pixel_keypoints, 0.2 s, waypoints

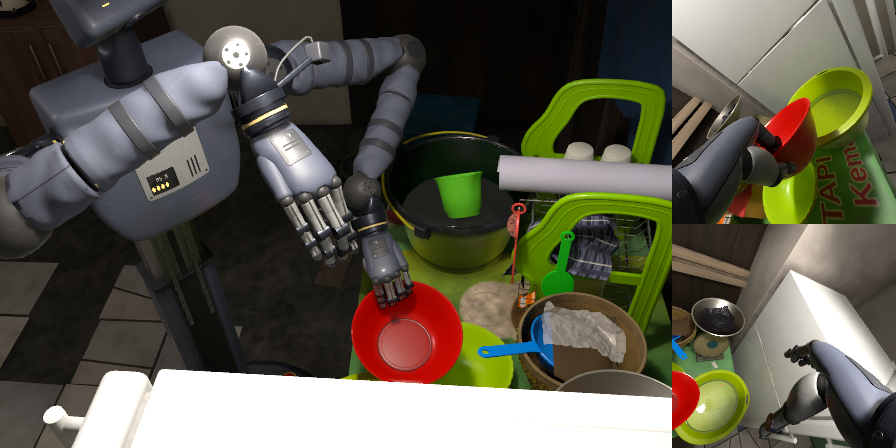R -21 -1 821, 10 72 68, 61 50 -62, 96, tips 15 -12 123, 21 106 124, 4 106 125, -13 107 122, -28 104 102. L 97 152 1295, 22 81 54, -18 -51 84, 0, tips 16 -36 125, 21 -49 125, 5 -48 123, -12 -47 122, -27 -59 108. Camera 2016, -10 -72 -68

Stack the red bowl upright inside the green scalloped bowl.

R471383500 L542543527554612519558620518t503465483i497520490m500503498r501504498l500500500
